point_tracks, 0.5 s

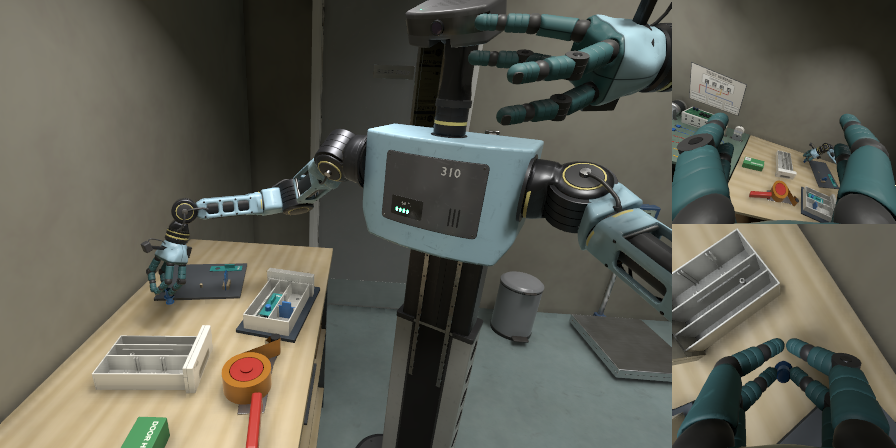R -468 176 1019, -28 96 2, -82 -25 51, 1, tips 19 -7 129, 19 10 128, -19 13 131, -19 -14 130. L 158 -155 367, -100 0 9, 6 -70 71, 112, tips 19 66 131, 19 -66 131, -19 -66 131, -19 66 131. Base. Camera 679, 4 -93 -37
0: (173.5, 245.4, 1.017)
1: (163.6, 289.5, 1.013)
2: (159.0, 286.8, 1.024)
3: (0.019, -0.007, 0.129)
4: (0.019, 0.010, 0.128)
5: (-0.019, 0.013, 0.131)
6: (-0.019, -0.014, 0.130)
10: (629.6, 58.7, 0.356)
11: (483.2, 39.4, 0.413)
12: (517.1, 94.6, 0.320)
13: (0.019, 0.066, 0.131)
14: (0.019, -0.066, 0.131)
15: (-0.019, -0.066, 0.131)
16: (-0.019, 0.066, 0.131)
base: (0.000, 0.000, 0.000)

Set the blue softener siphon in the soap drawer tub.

0: (137.2, 273.2, 0.890)
1: (130.9, 324.8, 0.883)
2: (124.2, 322.9, 0.889)
3: (0.019, 0.003, 0.124)
4: (0.019, -0.004, 0.120)
5: (-0.019, -0.008, 0.120)
6: (-0.019, 0.008, 0.120)
10: (629.8, 58.9, 0.356)
11: (483.4, 39.4, 0.413)
12: (517.2, 94.5, 0.320)
